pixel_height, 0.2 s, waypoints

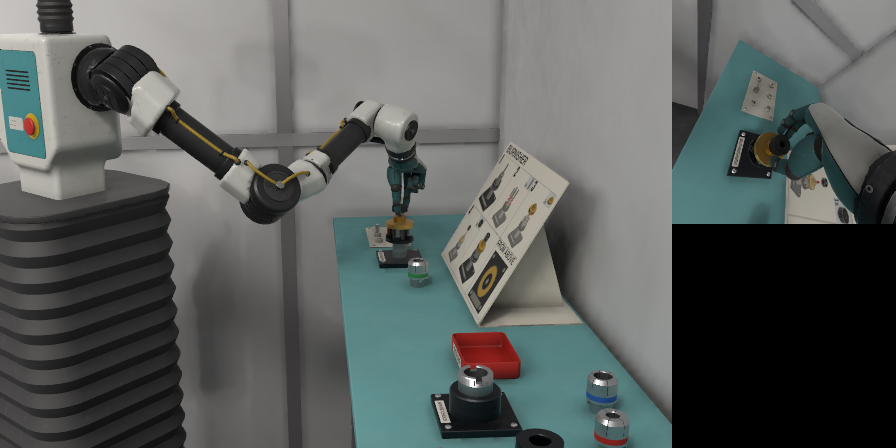R 134 447 1759, 0 100 0, 26 0 96, 37, tips 15 21 124, 24 73 125, 6 74 125, -10 42 58, -22 40 53. Base. Camera 578, 0 27 96, 100 2 0

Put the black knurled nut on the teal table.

R399205130500557500501t500500500i500501500m500499500r500499505l501499504 B500500500
